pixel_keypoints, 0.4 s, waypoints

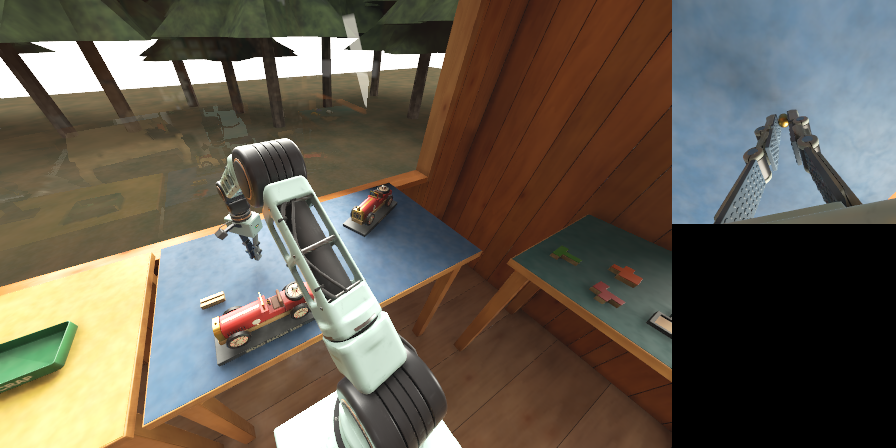R -299 111 827, -1 75 66, -95 -21 23, 13. Base. Camera 677, 0 -76 -65

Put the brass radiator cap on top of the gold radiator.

R386530282402572306397570303
